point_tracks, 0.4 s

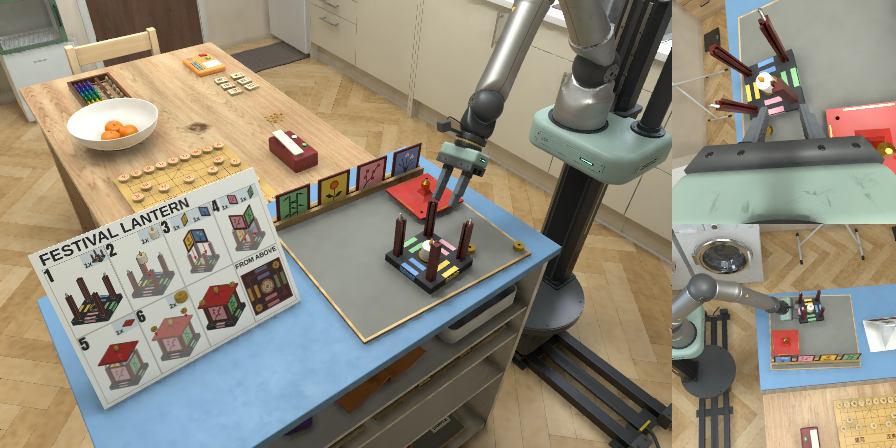R 250 -58 1206, -37 92 13, -51 -32 80, 44. Base. Camera 858, 1 -76 -65
0: (465.8, 148.2, 1.190)
1: (454.1, 201.5, 1.181)
2: (435.2, 193.5, 1.232)
base: (0.000, 0.000, 0.000)

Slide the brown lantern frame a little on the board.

0: (466.3, 158.7, 1.209)
1: (452.4, 210.3, 1.196)
2: (432.4, 201.2, 1.243)
